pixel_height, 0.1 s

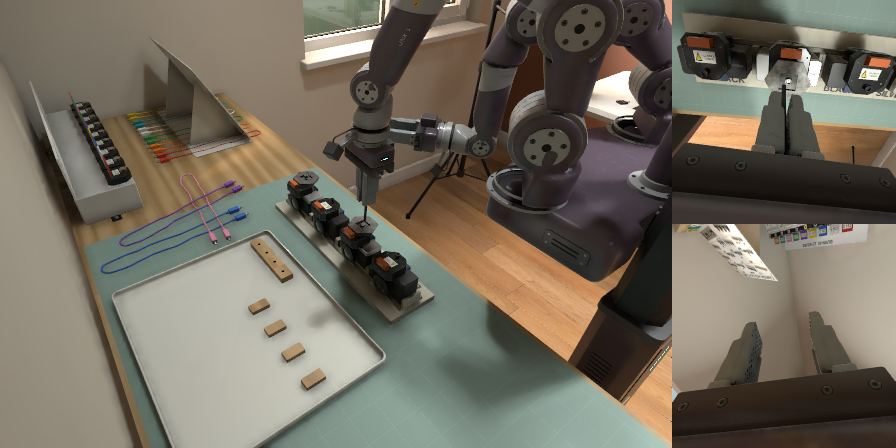R 130 464 971, -95 1 31, -31 1 -95, 50. L 61 477 694, 0 100 0, -50 0 87, 8. Base. Camera 657, 0 62 79, 100 0 0

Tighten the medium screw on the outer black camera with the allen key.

R387128192 L368198179500446500492 B500500500
